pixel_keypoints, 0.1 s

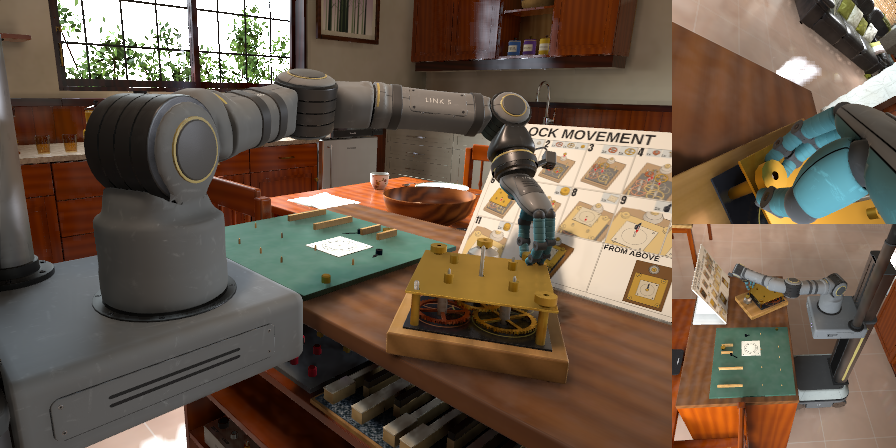R 281 44 715, -1 97 25, 8 25 -96, 16, tips 11 24 104, 21 53 105, 6 52 106. Base. Camera 323, 1 -97 -26

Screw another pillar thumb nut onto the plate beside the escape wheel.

R701421500689540490696546511t506515496i498490497m499488494 B500500500
